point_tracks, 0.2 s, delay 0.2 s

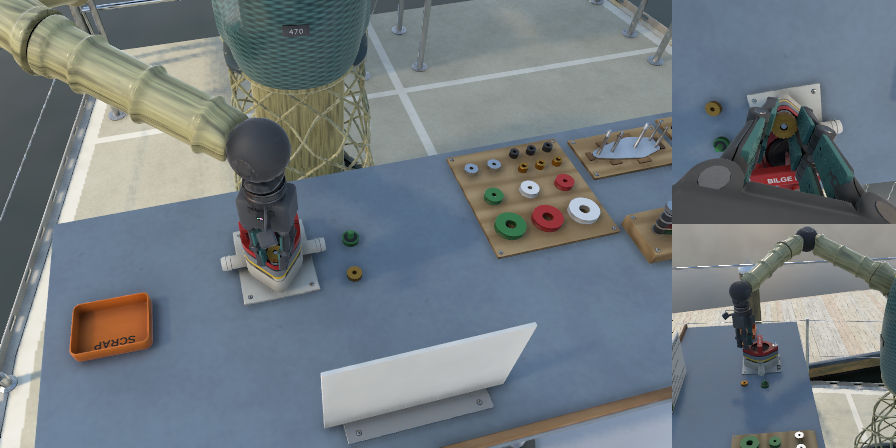R -102 44 930, 1 62 78, -98 -16 14, 25. Base. Camera 879, 0 -62 -78
0: (266.5, 202.6, 0.837)
1: (287.0, 251.7, 0.927)
2: (261.2, 247.2, 0.934)
base: (0.000, 0.000, 0.000)

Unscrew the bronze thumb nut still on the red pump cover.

0: (266.2, 202.8, 0.836)
1: (278.9, 246.6, 0.933)
2: (268.7, 252.2, 0.926)
